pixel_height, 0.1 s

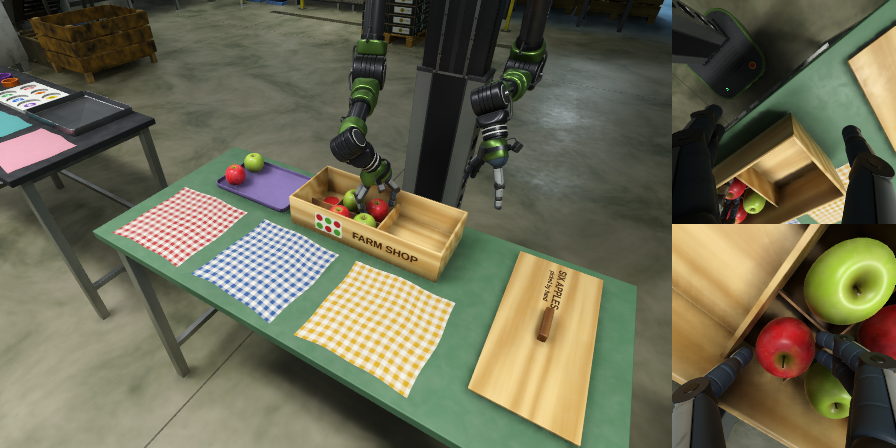R 123 711 943, 10 99 2, -97 11 -22, 69, tips 0 -43 145, 12 42 147, -12 43 147. L 404 613 892, 0 100 0, 24 0 -97, 126, tips 0 75 145, 12 -74 147, -12 -74 147. Base. Camera 772, 0 64 77, 100 0 0

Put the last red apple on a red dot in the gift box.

R377203067500500500501t500500500i500500500m500500500 B500500500
